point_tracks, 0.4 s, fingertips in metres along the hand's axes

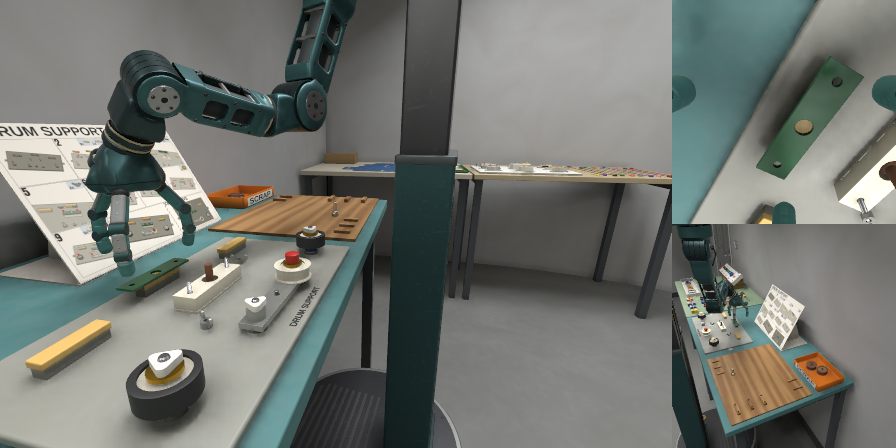R -302 38 493, 1 96 28, 97 6 -23, 122, tips 0 -69 153, 60 35 153, -60 35 153. Base. Camera 234, -1 -96 -28
0: (125.7, 169.3, 0.460)
1: (103.6, 243.9, 0.510)
2: (179.9, 250.8, 0.477)
3 thumb: (0.000, -0.069, 0.153)
4 index: (0.060, 0.035, 0.153)
5 middle: (-0.060, 0.035, 0.153)
base: (0.000, 0.000, 0.000)

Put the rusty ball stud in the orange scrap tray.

0: (146.5, 158.8, 0.446)
1: (129.4, 237.2, 0.493)
2: (193.3, 242.3, 0.467)
3 thumb: (0.000, -0.060, 0.153)
4 index: (0.044, 0.025, 0.153)
5 middle: (-0.045, 0.026, 0.153)
